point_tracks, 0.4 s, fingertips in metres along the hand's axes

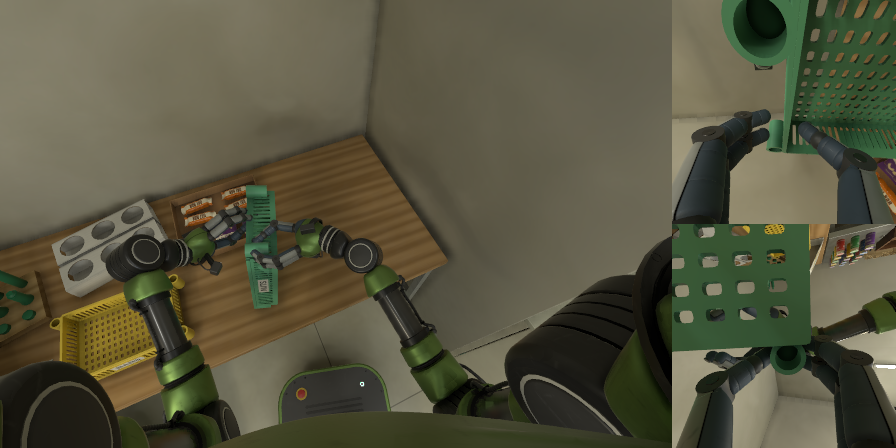R -172 52 677, -98 19 -2, 18 84 -51, 20, tips 0 -17 143, 12 21 146, -12 18 146. L -220 -6 729, 74 -48 46, -17 53 83, 30, tips 0 25 146, 12 -23 146, -12 -23 146. Base. Camera 972, 0 -51 -86
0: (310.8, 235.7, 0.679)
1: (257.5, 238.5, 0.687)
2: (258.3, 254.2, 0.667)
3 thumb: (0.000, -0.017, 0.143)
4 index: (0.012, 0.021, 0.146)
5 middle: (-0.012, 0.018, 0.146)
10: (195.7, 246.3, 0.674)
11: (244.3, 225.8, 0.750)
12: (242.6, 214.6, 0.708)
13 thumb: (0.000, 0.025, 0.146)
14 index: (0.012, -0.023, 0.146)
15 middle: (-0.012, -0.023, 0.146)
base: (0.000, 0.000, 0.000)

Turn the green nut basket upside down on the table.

0: (310.6, 230.4, 0.665)
1: (259.3, 239.5, 0.685)
2: (259.8, 249.2, 0.672)
3 thumb: (0.000, 0.016, 0.123)
4 index: (0.012, -0.011, 0.131)
5 middle: (-0.012, -0.009, 0.132)
10: (153.9, 269.3, 0.638)
11: (206.6, 254.2, 0.741)
12: (210.9, 241.5, 0.693)
13 thumb: (0.000, 0.032, 0.146)
14 index: (0.012, -0.031, 0.146)
15 middle: (-0.012, -0.031, 0.146)
